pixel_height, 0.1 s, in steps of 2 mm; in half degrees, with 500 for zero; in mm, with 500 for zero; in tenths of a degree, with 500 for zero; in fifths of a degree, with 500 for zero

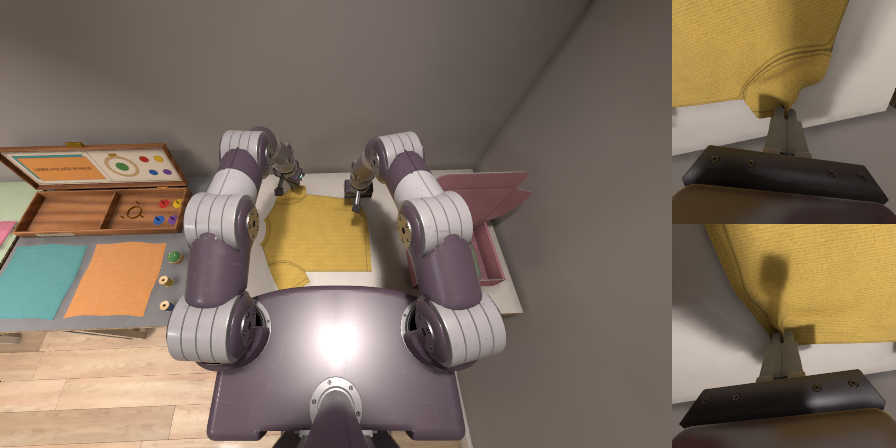R 72 835 544, -4 99 17, -100 -3 -5, 4. L -160 809 602, 2 97 24, -91 -8 41, 4. Base. Head 0 62. Camera 1647, 0 88 47, 100 0 0

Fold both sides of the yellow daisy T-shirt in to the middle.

R354199410512498502496 L292182429510494499497 B500500500
